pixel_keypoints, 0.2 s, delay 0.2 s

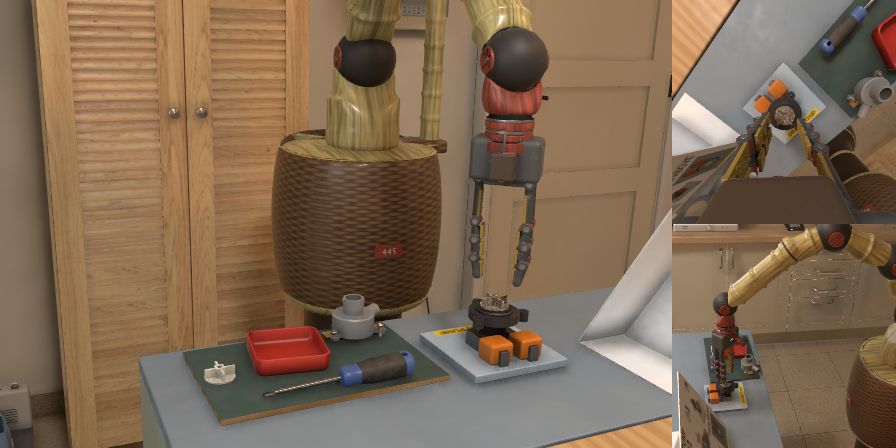R 225 58 1018, -2 96 26, -93 -11 34, 42. Base. Camera 445, 2 -97 -26

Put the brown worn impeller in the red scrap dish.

R666450504682580504638570504 B500500500
